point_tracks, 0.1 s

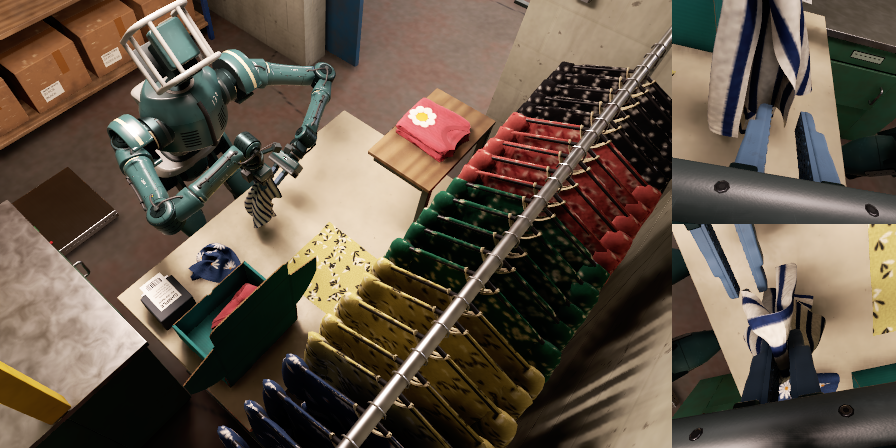R -241 -124 1588, 5 48 88, 75 56 -36, 10. L -231 -133 1688, -61 79 -2, -75 -57 33, 22. Base. Camera 1501, 3 -54 -84
0: (252.7, 162.4, 1.483)
1: (257.0, 181.9, 1.593)
2: (263.4, 186.9, 1.583)
10: (289.2, 156.5, 1.691)
11: (263.2, 180.7, 1.695)
12: (271.9, 187.4, 1.681)
base: (0.000, 0.000, 0.000)

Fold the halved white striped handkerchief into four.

0: (252.7, 162.5, 1.483)
1: (257.5, 182.3, 1.592)
2: (262.8, 186.5, 1.583)
10: (286.5, 160.0, 1.690)
11: (260.6, 184.3, 1.694)
12: (269.3, 191.1, 1.680)
